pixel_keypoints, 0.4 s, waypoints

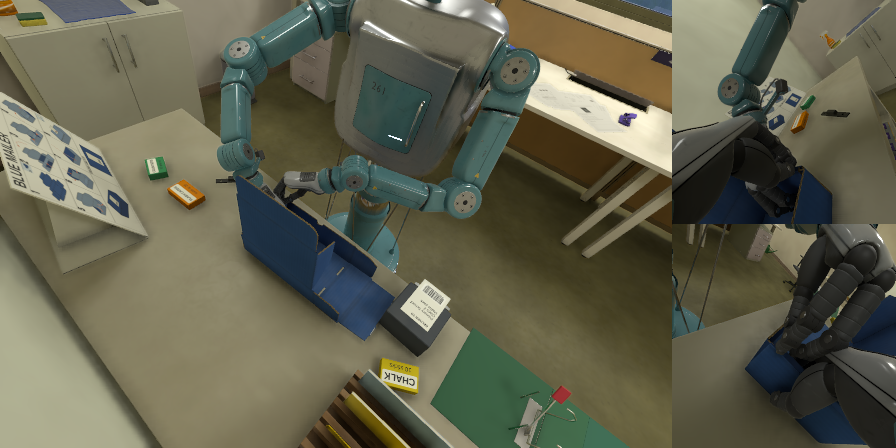R -185 -2 887, -19 59 78, 81 54 -21, 6, tips 15 39 123, 21 59 125, 4 59 124. L -141 -67 859, -50 53 68, 87 34 36, 0, tips 14 -46 123, 22 -54 126, 4 -53 125. Base. Camera 728, 15 -62 -77

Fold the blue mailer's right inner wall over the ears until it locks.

R436457503433496501438501503t500507498i499495498m500498500 L467424505452468505445464505t506466480i497526486m501514493 B500500500
